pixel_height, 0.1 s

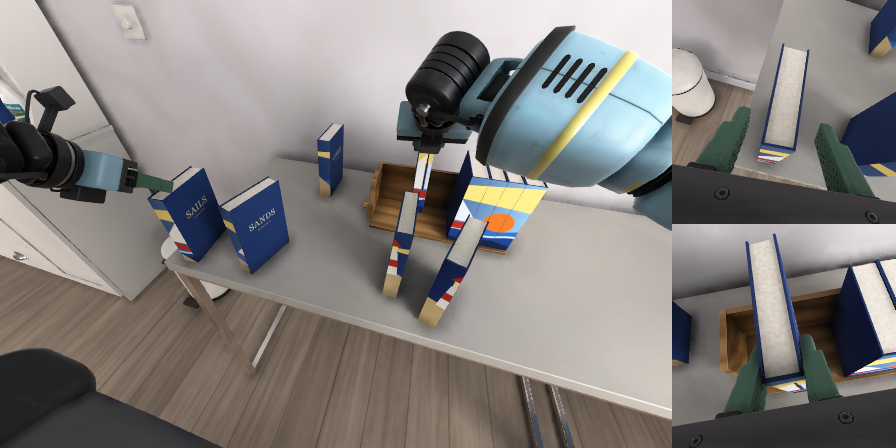R 182 221 475, 25 70 67, 96 -7 -29, 28. L -335 250 382, 17 70 70, 97 0 -24, 59. Base. Head 17 42. Camera 460, 0 67 74, 100 0 0

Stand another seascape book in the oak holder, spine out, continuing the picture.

R440163203500501498488 L148182211 B500500500
